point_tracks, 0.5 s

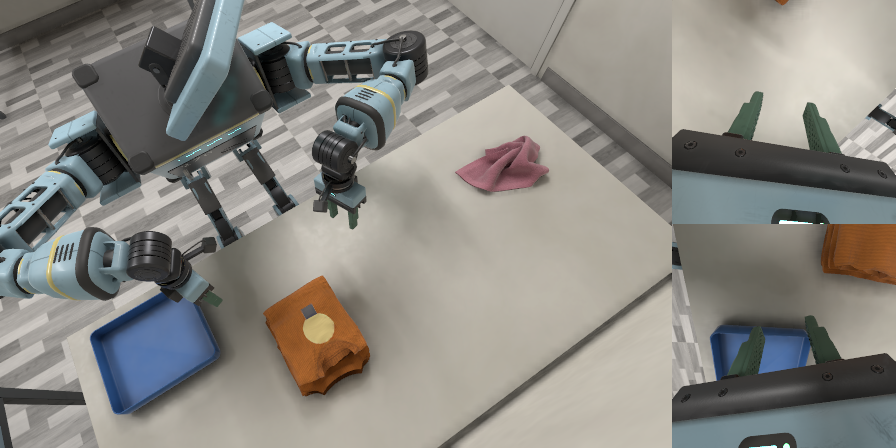R -285 155 870, 21 47 86, 77 46 -44, 50. L 18 -15 938, 9 61 78, -76 -46 45, 50. Base. Camera 999, -7 -43 -90
0: (176.7, 273.4, 0.767)
1: (197.2, 284.4, 0.885)
2: (216.8, 301.4, 0.854)
10: (338.1, 181.9, 0.844)
11: (331.4, 210.3, 0.954)
12: (353.8, 223.4, 0.922)
base: (0.000, 0.000, 0.000)

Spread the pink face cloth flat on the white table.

0: (176.6, 273.5, 0.767)
1: (197.1, 284.4, 0.885)
2: (216.7, 301.4, 0.854)
10: (338.0, 181.9, 0.844)
11: (331.3, 210.3, 0.954)
12: (353.8, 223.5, 0.922)
base: (0.000, 0.035, 0.000)
